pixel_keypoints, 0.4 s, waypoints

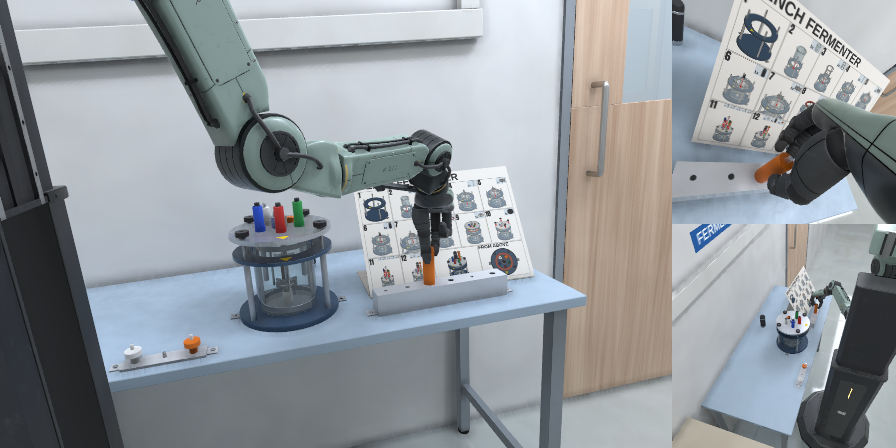R 206 61 968, 8 97 24, 32 -25 91, 34, tips 19 30 148, 31 82 150, 8 82 149, -13 48 80. Base. Camera 439, -8 -97 -24

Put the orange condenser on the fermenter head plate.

R589461500589544505592535496t500505500i500495500m500496500r500500499
